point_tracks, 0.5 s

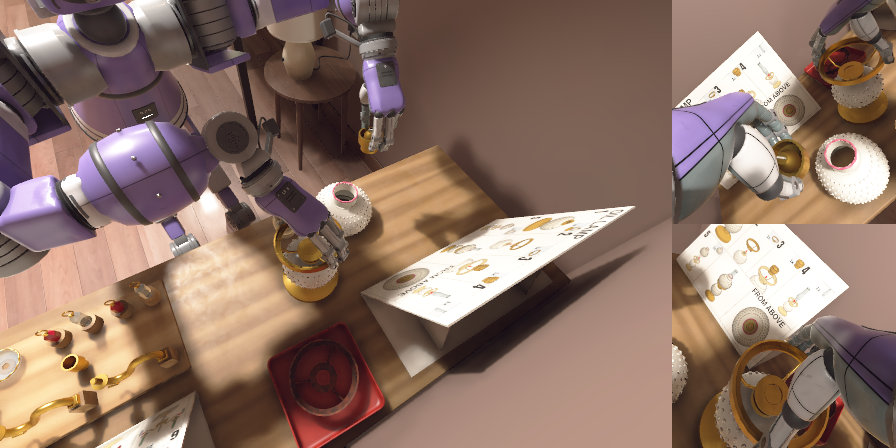R -45 25 568, 4 57 82, 85 41 -32, 96, tips 15 -22 118, 21 114 120, 4 113 121, -13 110 120. L 70 -178 627, -7 52 85, -32 -82 47, 42, tips 15 -17 124, 24 -75 125, 7 -75 126, -11 -43 56. Camera 672, 7 -52 -85
0: (302.3, 193.6, 0.470)
1: (284.7, 223.6, 0.587)
2: (337.8, 250.6, 0.549)
3: (0.015, -0.022, 0.118)
4: (0.021, 0.114, 0.120)
5: (0.004, 0.113, 0.121)
6: (-0.013, 0.110, 0.120)
10: (381.8, 79.5, 0.525)
11: (364.4, 123.7, 0.642)
12: (376.2, 145.0, 0.612)
13: (0.015, -0.017, 0.124)
14: (0.024, -0.075, 0.125)
15: (0.007, -0.075, 0.126)
16: (-0.011, -0.043, 0.056)

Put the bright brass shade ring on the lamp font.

0: (312.9, 202.2, 0.472)
1: (286.6, 225.0, 0.588)
2: (339.7, 255.7, 0.562)
3: (0.013, -0.013, 0.121)
4: (0.021, 0.104, 0.124)
5: (0.005, 0.107, 0.123)
6: (-0.013, 0.107, 0.121)
10: (381.9, 79.2, 0.524)
11: (365.8, 125.9, 0.638)
12: (374.8, 142.2, 0.615)
13: (0.017, -0.037, 0.120)
14: (0.023, -0.063, 0.123)
15: (0.007, -0.065, 0.123)
